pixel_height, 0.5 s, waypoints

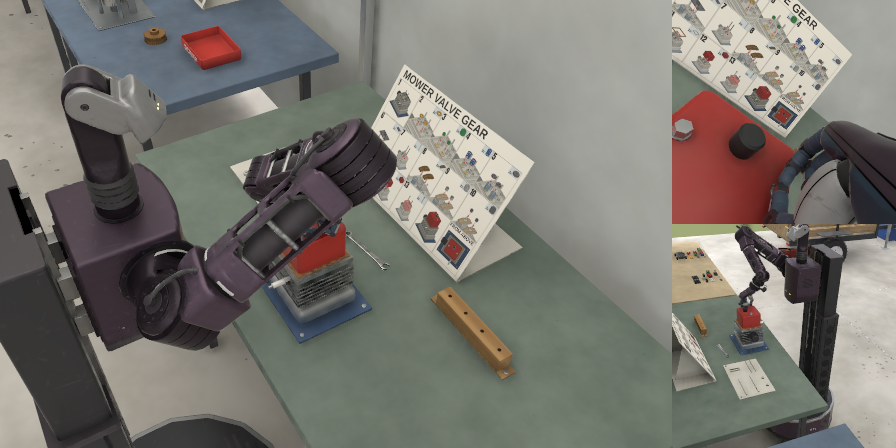R -20 874 859, 0 100 1, 93 0 38, 2, tips 15 28 90, 16 47 91, 6 38 52, -9 35 47, -18 35 43. Base. Camera 1080, 1 70 71, 100 -1 0

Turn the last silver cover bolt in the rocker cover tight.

R319234207500624500498t501507497i501492496m500500500r500500500l500500500 B500500500
